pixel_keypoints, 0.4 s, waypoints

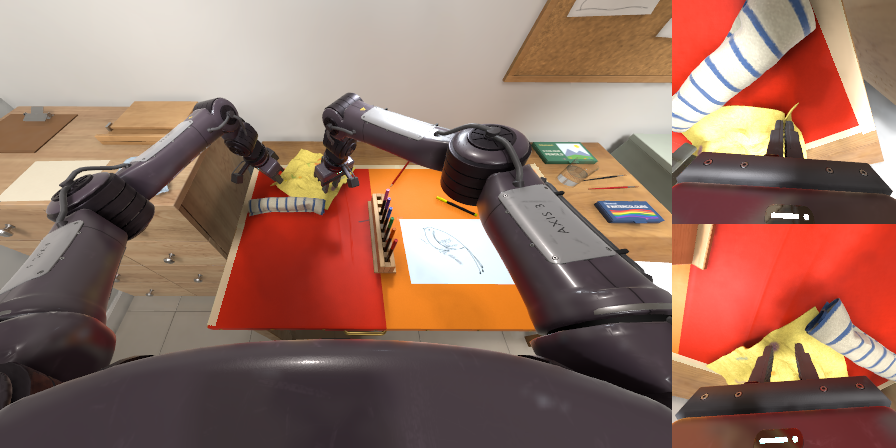R -19 -123 738, -14 38 91, -80 50 -33, 30. L -197 -153 764, 21 31 93, -77 -53 35, 2. Base. Head 0 56. Camera 1334, 0 -55 -83

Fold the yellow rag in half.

R497417525498444521487454522 L423402500441431498443433502 B500500500 E499500
